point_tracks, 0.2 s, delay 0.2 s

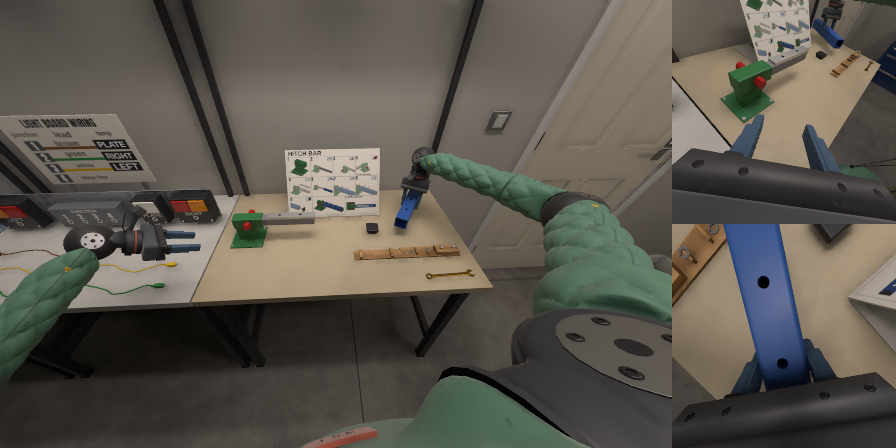R 332 -88 1013, -11 88 47, -89 -30 35, 51. L -437 53 684, 67 4 74, 62 53 -59, 55. Camera 676, 0 -75 -66
0: (416.0, 177.8, 0.957)
1: (416.5, 205.7, 1.000)
2: (400.8, 201.5, 1.025)
10: (140.4, 241.0, 0.595)
11: (195.0, 247.5, 0.662)
12: (189.1, 233.6, 0.706)

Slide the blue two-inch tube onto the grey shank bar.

0: (404.0, 176.7, 0.893)
1: (399.6, 206.5, 0.938)
2: (388.2, 200.0, 0.972)
10: (140.5, 240.9, 0.596)
11: (195.1, 247.5, 0.663)
12: (189.1, 233.5, 0.707)
